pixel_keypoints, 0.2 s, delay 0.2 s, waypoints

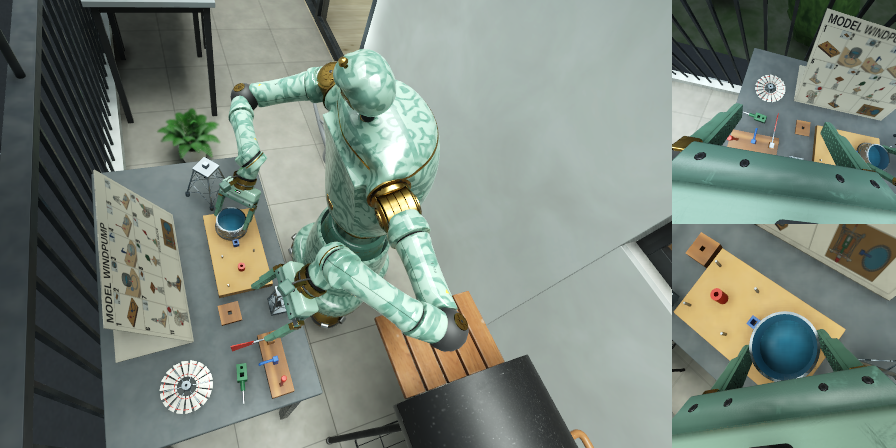R -324 -16 1226, -38 83 42, -90 -43 4, 88. L -155 187 855, -76 51 40, -33 -84 44, 110. Base. Camera 1144, 20 -52 -83

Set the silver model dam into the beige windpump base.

R406444507410503507382484507 L468589501 B500500500
